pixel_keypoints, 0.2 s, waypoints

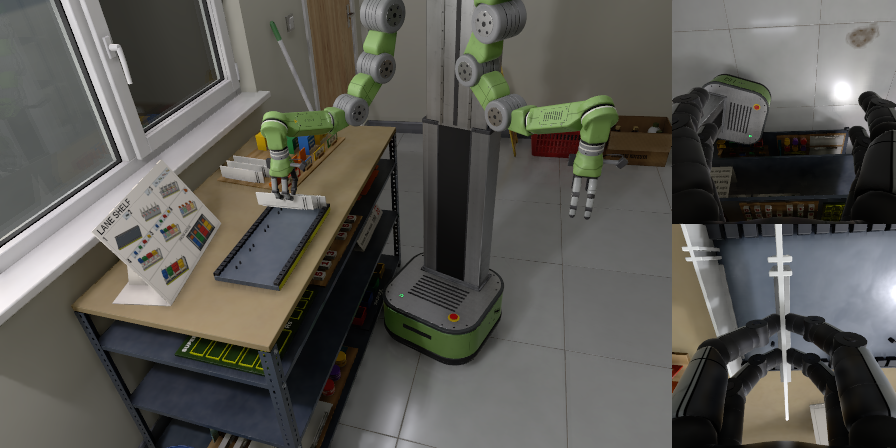R -165 -96 1675, 10 82 57, -34 56 -75, 0, tips 18 -8 145, 18 7 146, -18 7 146, -18 -7 146. L 683 -68 1385, 10 82 56, -39 55 -74, 126, tips 18 74 147, 18 -74 147, -18 -74 147, -18 74 147. Base. Camera 957, -10 -82 -56

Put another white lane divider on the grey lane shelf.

R448423499454467498451471498t500513493i500479489m500478487r500522488 L750405500741483500743443500 B500500500
